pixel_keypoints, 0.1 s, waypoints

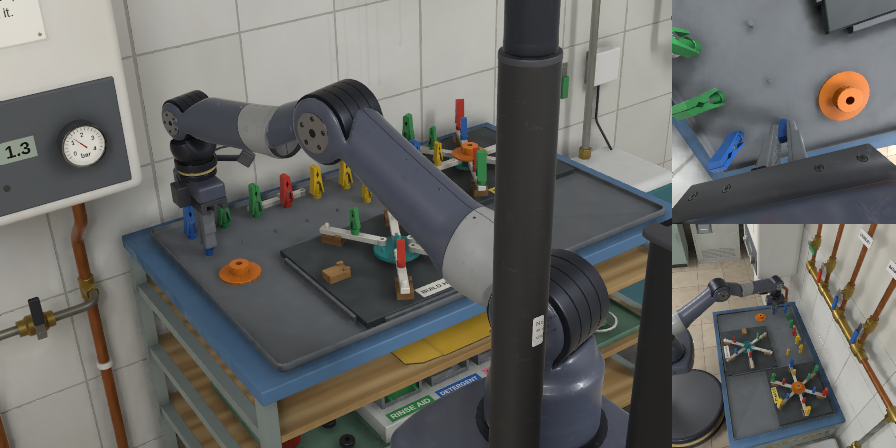R -220 24 1545, 6 88 47, 52 37 -77, 11. Base. Camera 772, -6 -88 -47

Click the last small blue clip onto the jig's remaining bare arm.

R362417497369509494373516500 B500500501
